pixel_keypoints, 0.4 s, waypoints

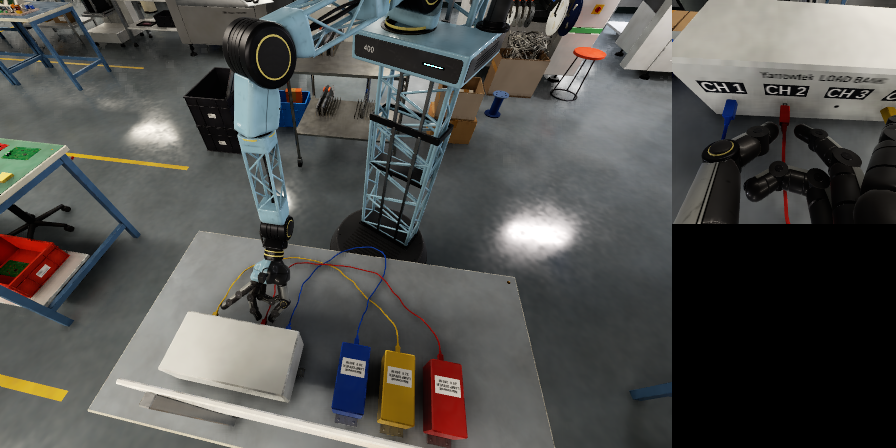R -218 283 879, -13 99 4, -98 -14 13, 20, tips 0 -19 177, 30 127 155, 0 24 180, -30 -25 119. Base. Camera 1712, -2 -63 -78

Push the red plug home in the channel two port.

R435577500433633501427632499t500506499i500501499m500487498r500500500 B500500500
